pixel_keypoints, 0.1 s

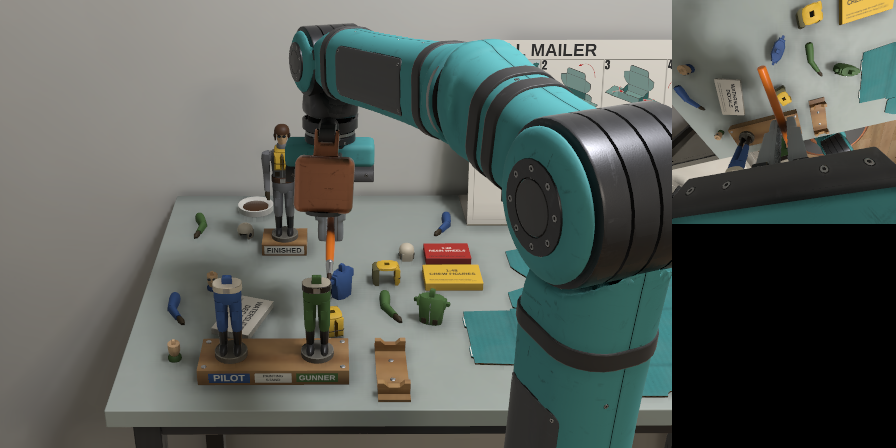R -7 8 1209, 0 94 34, 100 1 -3, 10. Base. Camera 718, 0 -89 -46

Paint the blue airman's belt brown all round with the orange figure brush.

R470374504466507502481504506 B500500500
